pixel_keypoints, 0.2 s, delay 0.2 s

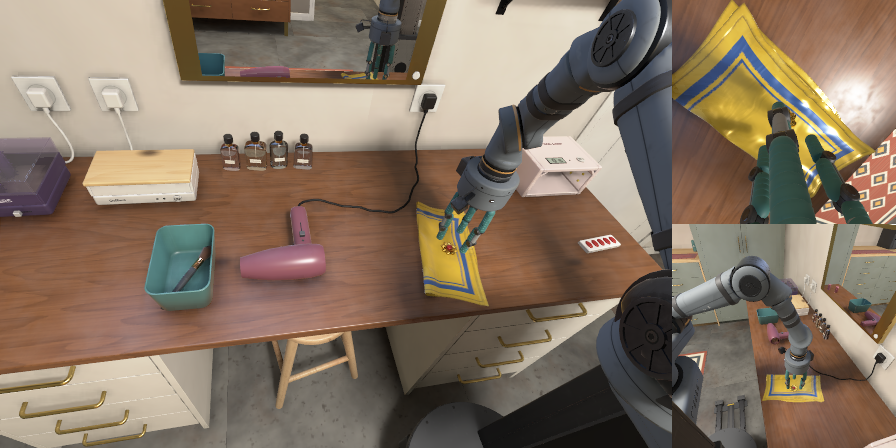R 278 29 816, -11 65 75, 99 16 1, 52. Base. Camera 645, 11 -66 -74

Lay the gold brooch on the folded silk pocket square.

R653425424613481438645495427 B500500500
